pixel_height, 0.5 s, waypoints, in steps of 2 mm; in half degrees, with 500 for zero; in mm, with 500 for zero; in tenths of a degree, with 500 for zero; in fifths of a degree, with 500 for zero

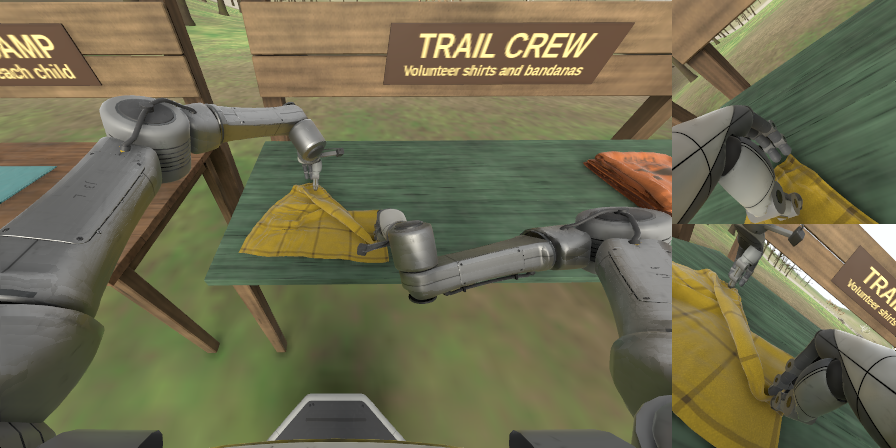R 125 488 413, 1 97 26, 3 -26 97, 0, tips 17 43 134, 26 54 136, 7 52 135, -11 51 132. L -75 483 676, 0 100 0, 18 0 -98, 49, tips 13 -18 134, 25 -83 135, 6 -83 135, -11 -84 131. Base. Head 0 46. Camera 1321, 0 72 69, 100 0 0

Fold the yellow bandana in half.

R380237416500500500500t505538480i492477488m499489493r500500500 L315185409500500500501t500500500r500500500 B500500500
